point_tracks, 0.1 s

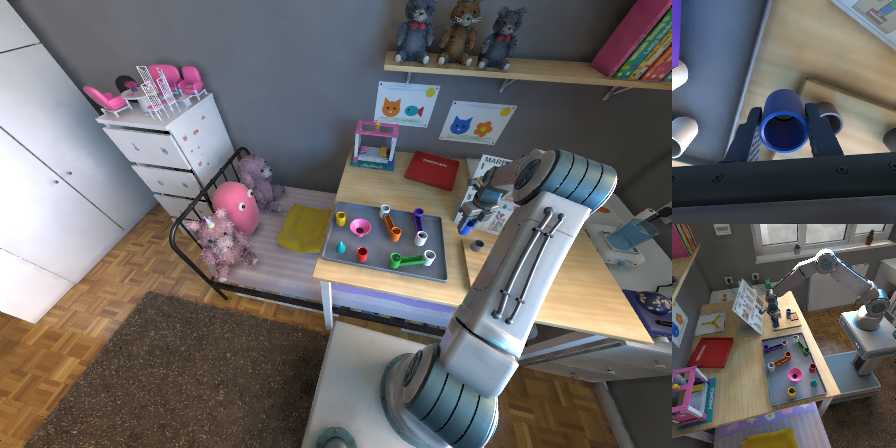R 497 8 854, 0 64 77, 97 -18 14, 39. Base. Camera 783, 0 -63 -77
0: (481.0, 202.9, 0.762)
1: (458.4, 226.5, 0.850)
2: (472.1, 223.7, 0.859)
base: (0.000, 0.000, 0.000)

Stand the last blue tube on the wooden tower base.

0: (486.4, 204.4, 0.757)
1: (464.5, 228.2, 0.844)
2: (475.4, 225.0, 0.854)
